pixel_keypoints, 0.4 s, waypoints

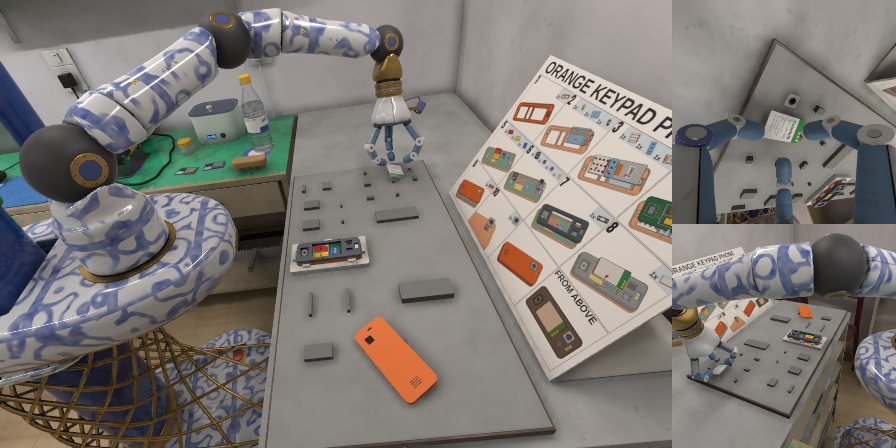R 137 -144 803, 13 93 34, 0 35 -94, 46, tips 0 -31 132, 27 16 133, -27 15 133. Base. Camera 453, -12 -77 -63

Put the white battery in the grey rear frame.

R572345468555405508562429516t500500500i500500500m499500500 B500500500
